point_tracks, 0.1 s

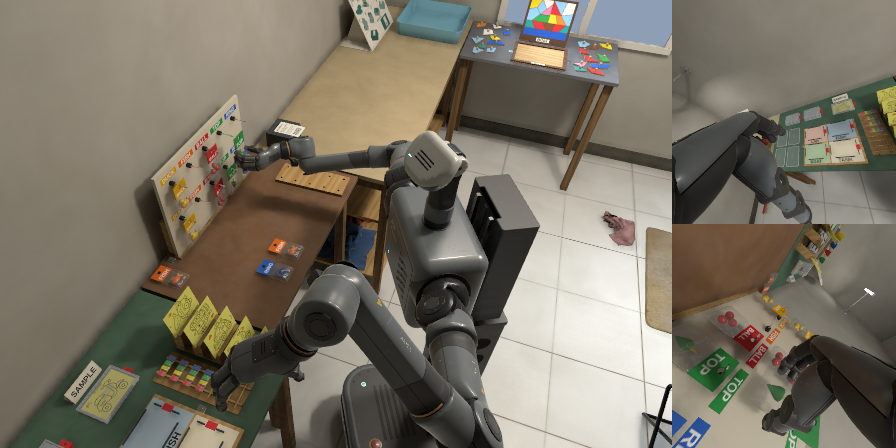R -329 -238 1747, -94 -26 23, -35 70 -63, 54, tips 17 3 123, 26 73 124, 6 74 124, -15 71 121. L -120 248 795, -1 70 71, 99 -10 11, 96, tips 17 13 122, 29 -106 123, 6 -107 125, -18 -107 121. Base. Camera 2098, 1 -70 -71
0: (272.1, 163.0, 1.719)
1: (245.8, 148.5, 1.770)
2: (235.9, 161.5, 1.724)
3: (0.017, 0.003, 0.123)
4: (0.026, 0.073, 0.124)
5: (0.006, 0.074, 0.124)
6: (-0.015, 0.071, 0.121)
10: (251.9, 338.5, 0.709)
11: (296.2, 374.0, 0.802)
12: (222.9, 383.6, 0.788)
13: (0.017, 0.013, 0.122)
14: (0.029, -0.106, 0.123)
15: (0.006, -0.107, 0.125)
16: (-0.018, -0.107, 0.121)
base: (0.000, 0.000, 0.000)

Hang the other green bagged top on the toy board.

0: (272.0, 163.1, 1.719)
1: (244.8, 149.9, 1.766)
2: (236.8, 160.3, 1.729)
3: (0.017, 0.011, 0.124)
4: (0.026, 0.069, 0.124)
5: (0.006, 0.073, 0.124)
6: (-0.015, 0.068, 0.121)
10: (251.6, 338.5, 0.709)
11: (295.9, 374.0, 0.802)
12: (222.6, 383.5, 0.789)
